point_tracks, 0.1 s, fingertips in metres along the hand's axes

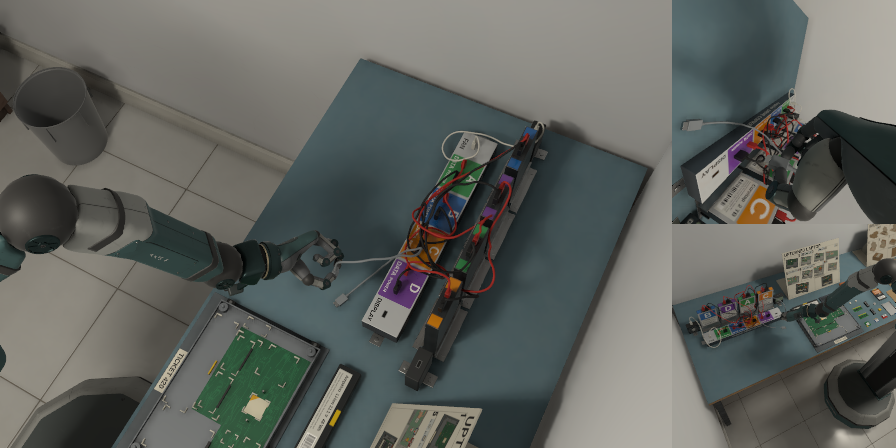R 8 89 1392, 80 53 29, 37 -81 45, 4, tips 18 33 106, 18 59 108, 7 45 63. Base. Camera 1431, -7 -44 -89
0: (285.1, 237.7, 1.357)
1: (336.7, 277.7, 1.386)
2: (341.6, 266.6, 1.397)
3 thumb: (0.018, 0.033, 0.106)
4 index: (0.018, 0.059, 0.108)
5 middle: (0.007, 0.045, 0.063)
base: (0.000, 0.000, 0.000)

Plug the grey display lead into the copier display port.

0: (298.7, 251.0, 1.383)
1: (350.9, 288.7, 1.408)
2: (355.1, 279.4, 1.417)
3 thumb: (0.018, 0.040, 0.103)
4 index: (0.019, 0.052, 0.104)
base: (0.000, 0.000, 0.001)
